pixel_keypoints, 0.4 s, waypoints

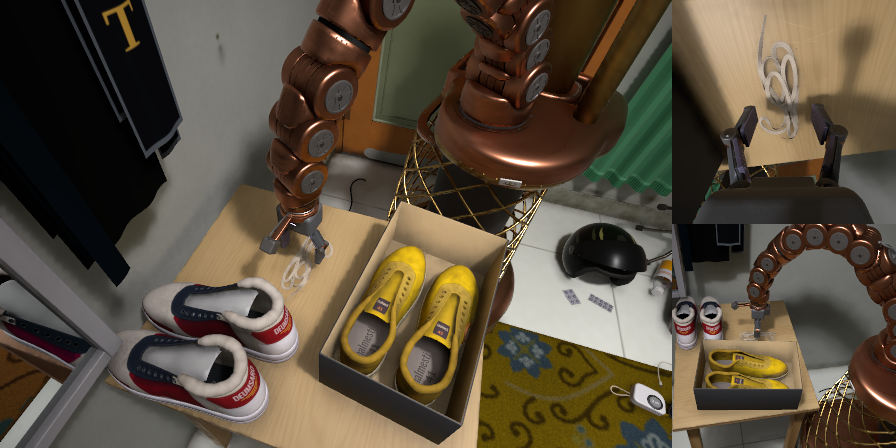R -69 51 777, -3 64 77, -89 -37 27, 69. Camera 677, 3 -64 -77

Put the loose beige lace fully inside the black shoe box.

R464494536484562532448536531
